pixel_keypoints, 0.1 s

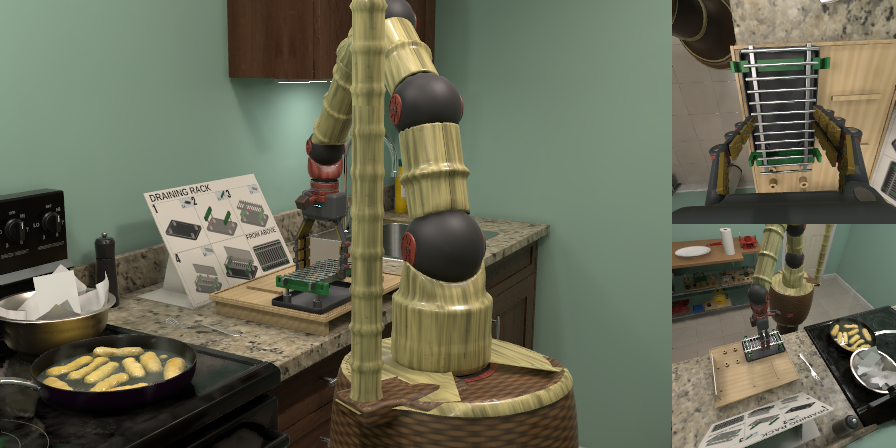R -31 102 1904, -3 98 22, -85 -14 51, 92. Base. Camera 579, 0 -98 -20

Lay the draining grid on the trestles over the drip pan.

R487489500509573497462560502 B500500500
